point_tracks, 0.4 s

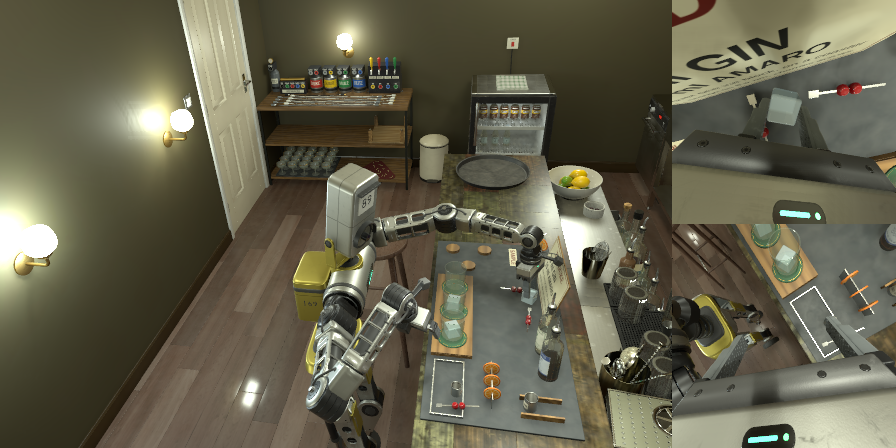R 219 281 1441, 34 49 80, 84 23 -50, 110. L 651 223 1772, 15 87 47, -66 44 -61, 40. Base. Camera 1249, -8 -84 -54
0: (405.1, 310.4, 1.345)
1: (394.2, 318.3, 1.473)
2: (437.7, 334.1, 1.409)
10: (529.8, 259.6, 1.716)
11: (525.2, 294.3, 1.754)
12: (533.0, 285.1, 1.790)
base: (0.000, 0.000, 0.000)

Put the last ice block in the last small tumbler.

0: (404.9, 310.3, 1.345)
1: (394.0, 318.3, 1.473)
2: (437.5, 334.1, 1.409)
10: (511.8, 242.9, 1.703)
11: (507.0, 277.5, 1.745)
12: (514.6, 269.0, 1.779)
